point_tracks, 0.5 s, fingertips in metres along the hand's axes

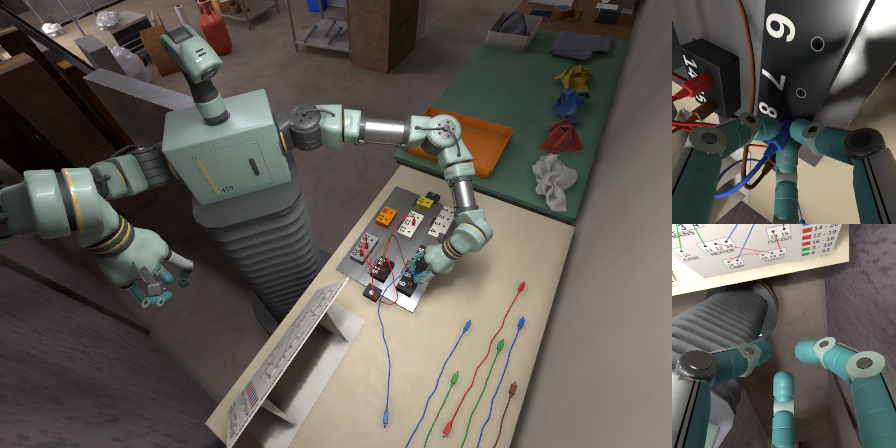R -304 112 555, 10 58 80, -96 27 -8, 23, tips 0 -20 147, 17 10 146, -17 9 146. L 254 165 953, -45 58 68, 87 13 47, 9, tips 0 14 146, 14 -4 144, -8 -2 143. Base. Camera 947, -10 -59 -80
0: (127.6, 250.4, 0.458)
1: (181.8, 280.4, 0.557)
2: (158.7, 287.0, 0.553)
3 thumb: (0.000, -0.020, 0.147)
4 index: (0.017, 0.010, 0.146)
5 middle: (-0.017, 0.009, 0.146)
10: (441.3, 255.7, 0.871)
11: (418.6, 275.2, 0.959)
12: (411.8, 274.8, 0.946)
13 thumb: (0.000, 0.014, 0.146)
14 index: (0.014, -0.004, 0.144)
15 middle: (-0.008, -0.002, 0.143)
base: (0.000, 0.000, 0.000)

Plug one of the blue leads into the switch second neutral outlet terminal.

0: (128.2, 250.5, 0.458)
1: (182.4, 280.4, 0.556)
2: (159.1, 287.1, 0.553)
4 index: (0.017, 0.010, 0.147)
5 middle: (-0.017, 0.010, 0.147)
10: (434.6, 252.7, 0.855)
11: (420.2, 272.8, 0.951)
12: (410.1, 273.4, 0.939)
13 thumb: (0.000, 0.020, 0.147)
14 index: (0.016, -0.006, 0.144)
15 middle: (-0.012, -0.005, 0.144)
